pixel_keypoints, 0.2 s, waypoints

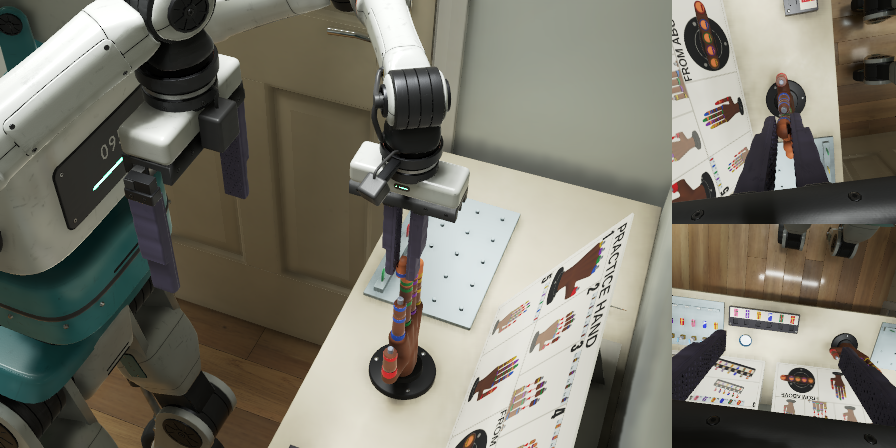R -130 5 873, 1 71 70, 40 -65 65, 128. L 83 51 1120, 0 71 70, -92 -27 28, 15. Base. Camera 1094, -1 -71 -70

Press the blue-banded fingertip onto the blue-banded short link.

R352363500 L569488524557585520571591524 B500500500
